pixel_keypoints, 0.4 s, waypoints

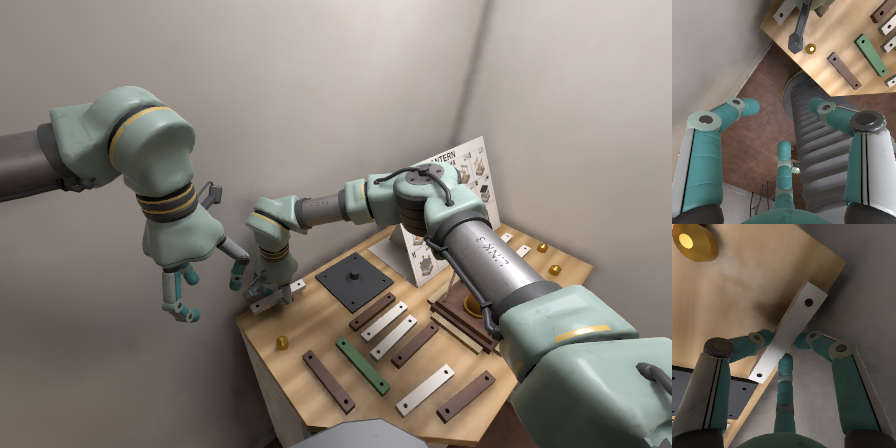R -140 165 707, -9 72 69, -59 -60 55, 24, tips 0 -23 147, 15 11 146, -15 11 145. L -195 100 443, 0 79 61, 93 -22 29, 63, tips 0 40 147, 34 -20 147, -34 -20 147. Base. Camera 603, 0 -79 -61

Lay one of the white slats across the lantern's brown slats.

R476533463475593467475578464t500507498i496495498m504496499 L345504499401584501339610498t500501500i500500500m500500500 B500500500
